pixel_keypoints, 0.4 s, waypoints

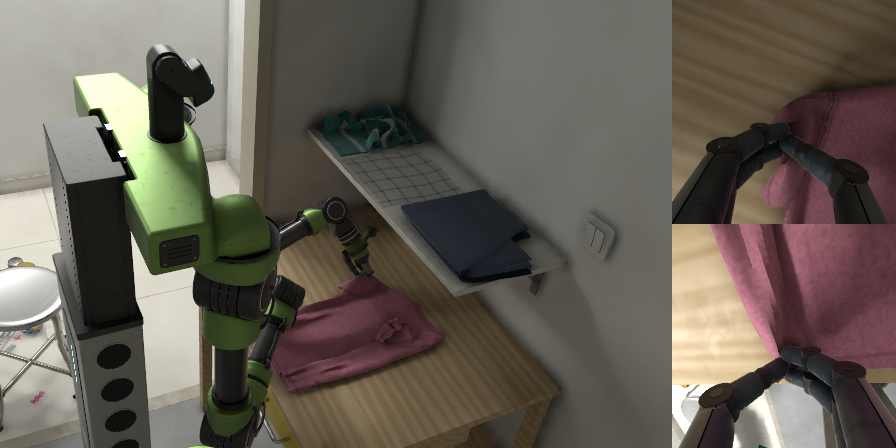R -188 264 1878, -20 67 71, 33 73 -60, 0, tips 0 -4 141, 12 6 144, -12 6 144. L 73 139 2062, 18 63 76, 65 51 -57, 0, tips 0 4 142, 12 -3 144, -12 -7 145. Base. Camera 2104, 10 -81 -58

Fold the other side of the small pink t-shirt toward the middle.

R440619482430643489432658489t500515492i500488494m500488494 L522536479534573481529568481t500496499i500502499m500505498 B500500500
